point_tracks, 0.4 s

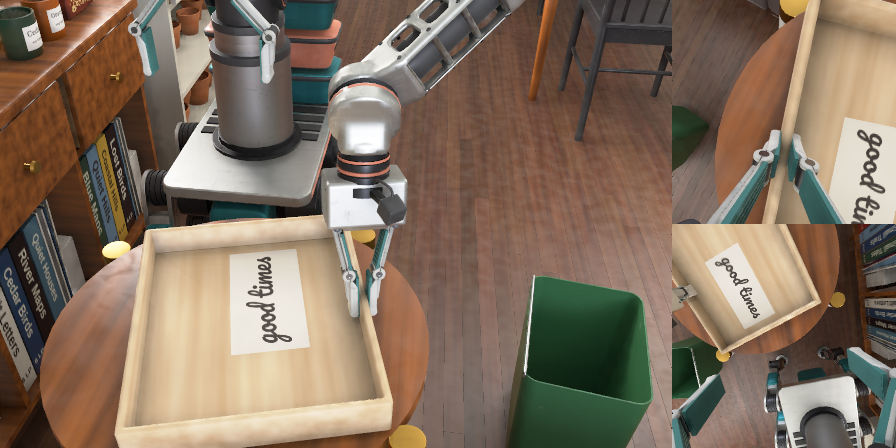R -167 -195 876, 0 80 60, -99 -9 11, 144. L 35 102 880, 1 91 41, -99 6 -12, 10. Camera 648, 0 -80 -60
0: (197.1, -17.5, 0.804)
1: (269.2, 79.0, 0.867)
2: (148.5, 71.3, 0.885)
10: (362.1, 217.0, 0.830)
11: (350.3, 300.8, 0.878)
12: (372.4, 299.1, 0.881)

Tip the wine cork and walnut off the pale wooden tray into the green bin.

0: (197.1, -17.3, 0.804)
1: (269.2, 79.1, 0.867)
2: (148.5, 71.4, 0.885)
10: (362.8, 218.3, 0.831)
11: (354.6, 301.7, 0.880)
12: (369.6, 300.5, 0.882)
